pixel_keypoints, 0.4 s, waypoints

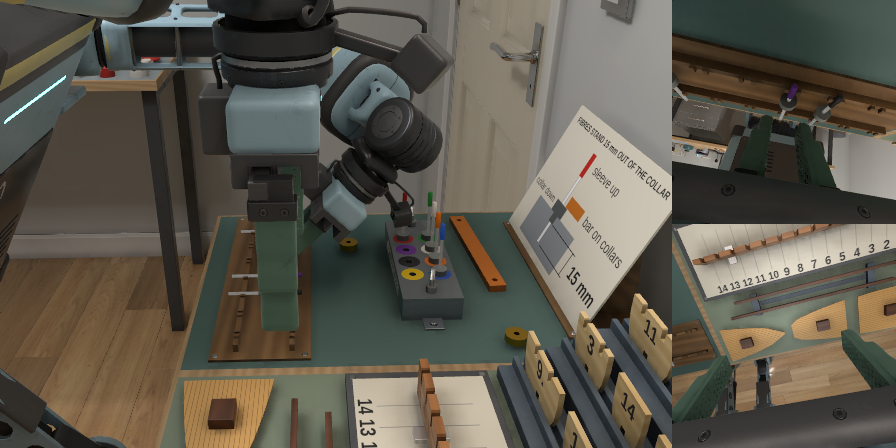R -33 23 446, 0 90 44, 2 44 -90, 110. L -66 32 859, -70 65 29, 4 44 -90, 24. Base. Camera 1303, 0 -90 -44

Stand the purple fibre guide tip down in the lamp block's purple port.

R441279500 L511448503443554502444529502 B500500500
